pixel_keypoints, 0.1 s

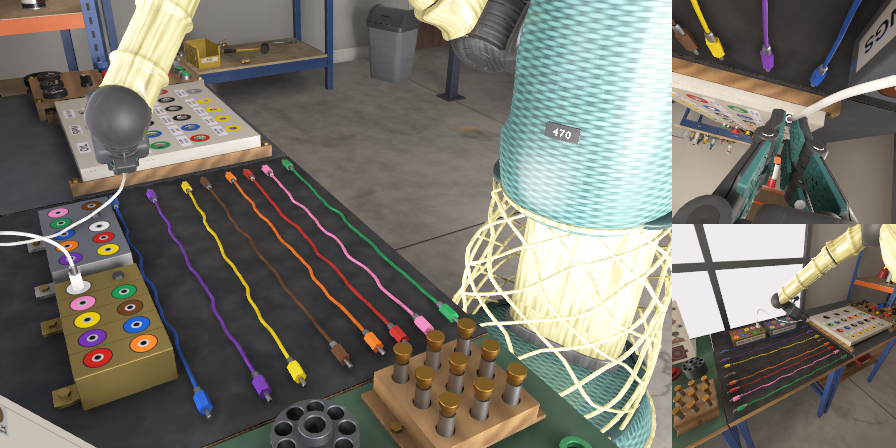R -374 -116 1036, -32 14 94, -92 20 -34, 8. Base. Camera 531, 0 -86 -51

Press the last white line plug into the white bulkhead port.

R268337474284380476273382480 B500500500
